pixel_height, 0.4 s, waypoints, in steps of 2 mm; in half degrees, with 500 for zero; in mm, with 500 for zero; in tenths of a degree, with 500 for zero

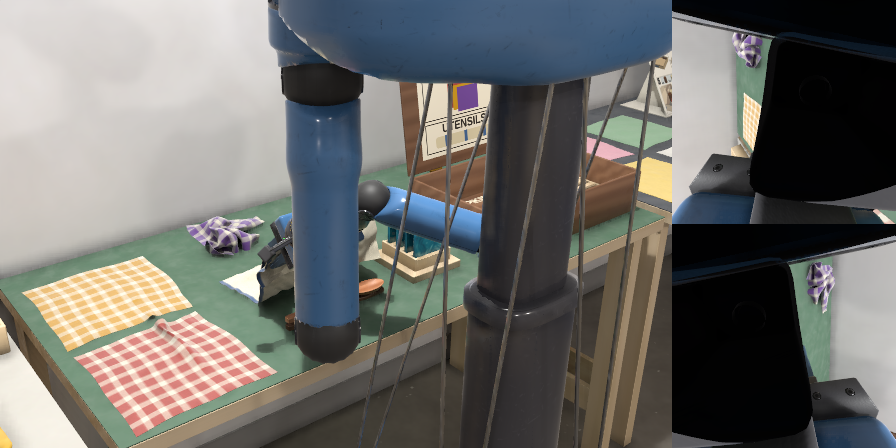R -41 755 1538, -45 66 60, -40 -75 53, 20. L -130 754 1470, -45 66 60, 40 75 -53, 21. Base. Camera 1678, 0 42 91, 100 1 0

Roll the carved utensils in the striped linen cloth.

R326248458479499483494 L281264458478498483494 B500500500
